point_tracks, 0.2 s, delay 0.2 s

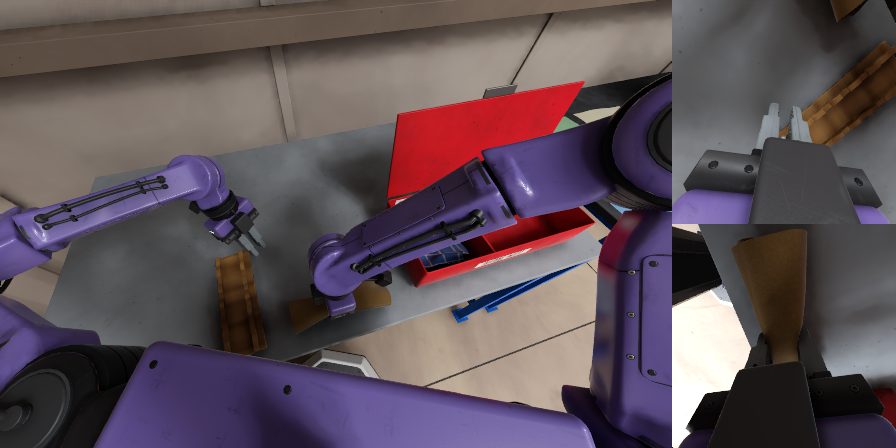R 0 177 535, 0 56 83, -28 -80 54, 36. L -195 55 581, 29 68 68, -52 70 -48, 16. Base. Head 9 56. Camera 601, 0 -56 -83
0: (334.7, 283.2, 0.436)
1: (338.5, 314.6, 0.520)
2: (331.5, 290.2, 0.550)
10: (225.1, 210.6, 0.500)
11: (249.6, 251.3, 0.573)
12: (259.7, 240.3, 0.590)
base: (0.000, 0.000, 0.000)
head: (0.151, 0.978)

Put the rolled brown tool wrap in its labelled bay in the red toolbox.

0: (334.6, 279.0, 0.419)
1: (338.3, 311.4, 0.505)
2: (331.5, 287.7, 0.533)
head: (0.151, 0.976)
